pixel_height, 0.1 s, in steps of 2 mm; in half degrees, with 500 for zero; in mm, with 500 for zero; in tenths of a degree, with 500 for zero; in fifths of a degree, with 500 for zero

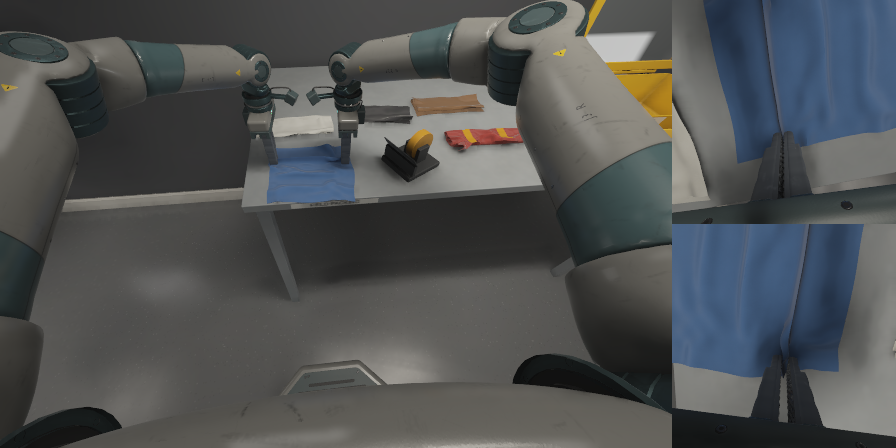R 28 520 611, 0 100 0, -3 0 100, 9. L -186 521 607, 0 100 1, 3 1 -100, 2. Base. Head -6 54. Camera 1384, 0 82 58, 100 0 0

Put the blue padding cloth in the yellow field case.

R345155436500500500499 L272157435500500500498 B500500500
